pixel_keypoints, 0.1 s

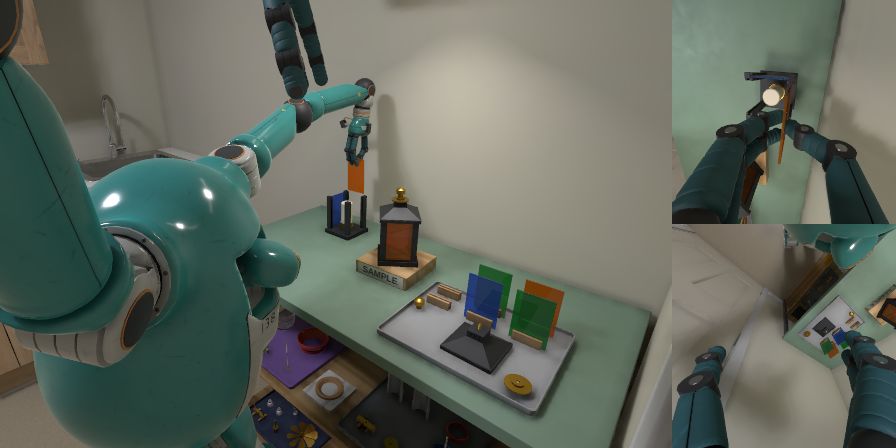R -32 -145 379, 25 90 37, 2 -38 92, 126, tips 0 -75 146, 12 74 147, -12 74 147. L 69 -218 1332, -10 94 34, 67 -19 72, 0, tips 0 8 145, 12 -6 147, -12 -8 146. Base. Camera 561, 0 -92 -38

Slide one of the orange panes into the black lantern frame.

R429104501 L524351498521404500517404500t500485492i500514494m500511495 B500500500
